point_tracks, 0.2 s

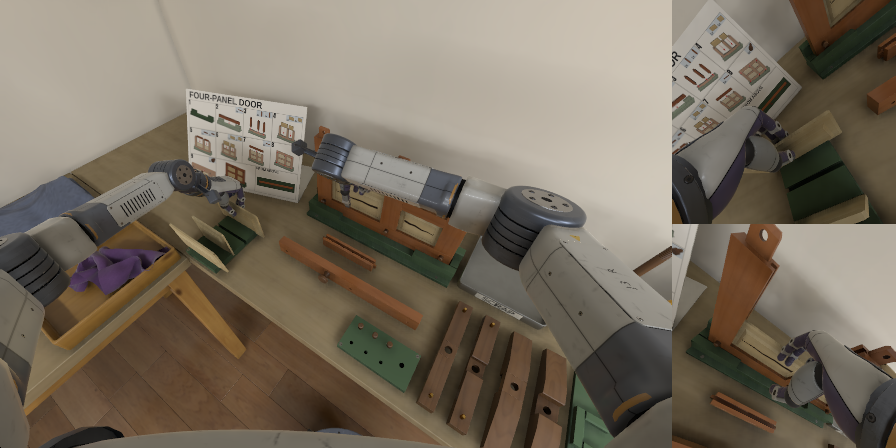R 45 -72 731, 1 62 78, 54 -66 52, 39, tips 15 20 125, 24 74 126, 6 73 126, -10 41 66, -21 39 60. L -292 -42 836, 0 64 77, -56 64 -53, 5, tips 16 -37 125, 22 -57 127, 5 -56 126, -10 -40 66, -22 -39 59. Base. Head 4 50. Camera 697, 0 -64 -77
0: (354.5, 156.9, 0.637)
1: (346.7, 201.9, 0.716)
2: (358.4, 187.8, 0.746)
3: (0.015, 0.020, 0.125)
4: (0.024, 0.074, 0.126)
5: (0.006, 0.073, 0.126)
6: (-0.010, 0.041, 0.066)
7: (-0.021, 0.039, 0.060)
10: (222.4, 177.1, 0.744)
11: (231.8, 211.3, 0.829)
12: (238.1, 206.1, 0.842)
13: (0.016, -0.037, 0.125)
14: (0.022, -0.057, 0.127)
15: (0.005, -0.056, 0.126)
16: (-0.010, -0.040, 0.066)
17: (-0.022, -0.039, 0.059)
base: (0.000, 0.000, 0.000)
head: (0.071, 0.874)

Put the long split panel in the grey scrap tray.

0: (358.8, 141.1, 0.652)
1: (350.3, 187.1, 0.729)
2: (361.7, 174.4, 0.760)
3: (0.015, 0.020, 0.124)
10: (222.6, 177.6, 0.745)
11: (232.5, 211.2, 0.832)
12: (237.6, 207.0, 0.842)
13: (0.016, -0.061, 0.115)
14: (0.021, -0.047, 0.123)
15: (0.005, -0.044, 0.120)
16: (-0.010, -0.040, 0.065)
17: (-0.021, -0.039, 0.059)
